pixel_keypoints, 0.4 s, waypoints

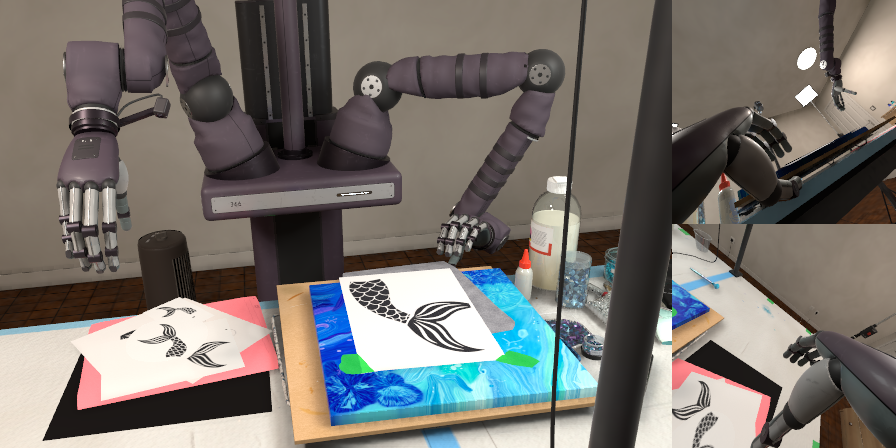R -305 24 837, 4 93 37, 15 37 -92, 114, tips 15 -24 137, 21 109 141, 4 109 141, -13 110 136, -28 111 118. L 216 71 1181, -47 61 -64, 19 78 60, 37, tips 15 -16 140, 21 -68 140, 4 -68 141, -13 -69 136, -27 -71 121. Camera 549, -4 -93 -37

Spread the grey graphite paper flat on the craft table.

R267401500291498500273555500 L626496489606564485604540492t500493500i500509500m500509500r500509500l500509500
